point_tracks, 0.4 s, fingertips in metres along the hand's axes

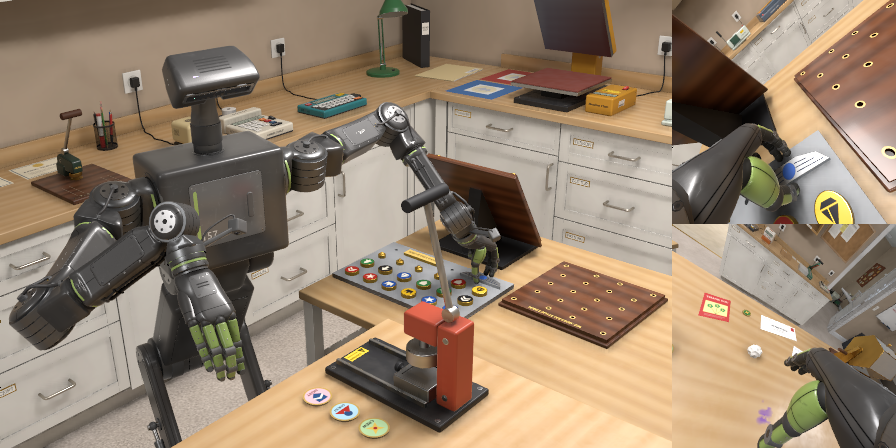R -185 207 1310, 4 91 40, 52 33 -79, 96, tips 15 -12 123, 21 106 124, 4 106 125, -13 107 122, -28 104 102. L 388 135 2135, 4 92 39, -69 31 -65, 38, tips 15 -20 125, 24 -73 126, 6 -74 125, -10 -40 66, -22 -39 60. Base. Camera 1822, -4 -92 -40
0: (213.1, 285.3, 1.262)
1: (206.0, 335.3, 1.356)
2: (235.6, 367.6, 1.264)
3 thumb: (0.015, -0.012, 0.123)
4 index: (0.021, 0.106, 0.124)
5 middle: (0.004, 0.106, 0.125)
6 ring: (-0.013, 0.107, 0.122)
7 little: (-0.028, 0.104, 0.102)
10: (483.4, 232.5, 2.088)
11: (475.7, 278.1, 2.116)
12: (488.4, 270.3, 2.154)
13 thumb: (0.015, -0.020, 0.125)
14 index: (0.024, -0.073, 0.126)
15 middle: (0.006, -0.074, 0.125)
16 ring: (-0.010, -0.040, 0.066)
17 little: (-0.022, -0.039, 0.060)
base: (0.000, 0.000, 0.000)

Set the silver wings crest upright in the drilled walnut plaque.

0: (213.1, 285.4, 1.262)
1: (205.9, 335.4, 1.356)
2: (235.5, 367.7, 1.264)
10: (483.5, 233.0, 2.089)
11: (478.8, 276.8, 2.125)
12: (485.5, 272.6, 2.146)
13 thumb: (0.015, -0.031, 0.123)
14 index: (0.023, -0.065, 0.125)
15 middle: (0.006, -0.067, 0.125)
16 ring: (-0.010, -0.040, 0.064)
17 little: (-0.021, -0.039, 0.059)
